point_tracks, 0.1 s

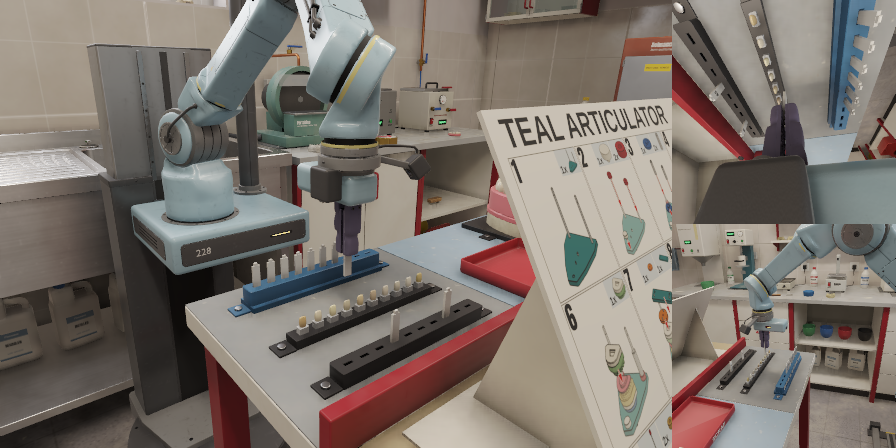R 14 23 524, -1 95 31, -61 -25 75, 2. Base. Camera 283, 1 -95 -32
0: (348.5, 139.9, 0.487)
1: (352.6, 244.9, 0.516)
2: (340.9, 239.6, 0.532)
base: (0.000, 0.000, 0.000)

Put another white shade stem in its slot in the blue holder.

0: (348.1, 134.0, 0.536)
1: (351.0, 229.9, 0.566)
2: (341.3, 225.8, 0.581)
